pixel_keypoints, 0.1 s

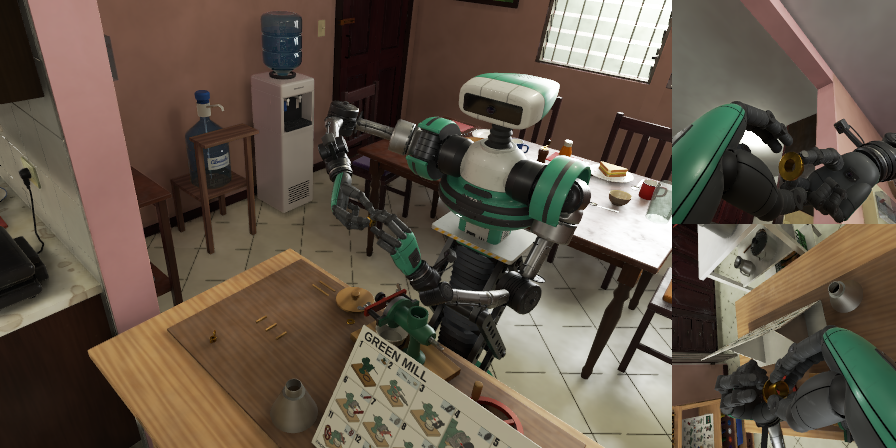R 77 -17 1141, 77 52 -36, -60 78 -16, 11, tips 15 34 124, 24 59 125, 6 60 125, -10 43 56, -22 42 51. L 97 -1 1134, -78 -53 35, 1 54 84, 47, tips 14 -16 125, 24 -78 126, 6 -78 126, -10 -40 66, -21 -39 60. Base. Camera 1026, 4 -85 -52

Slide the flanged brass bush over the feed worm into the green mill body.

R493451500534483499528493501t502514496i498492497m500494497r500500500l501499501 L581538500538509502540484497t500500500i500499500m500500500l500500500 B500500500
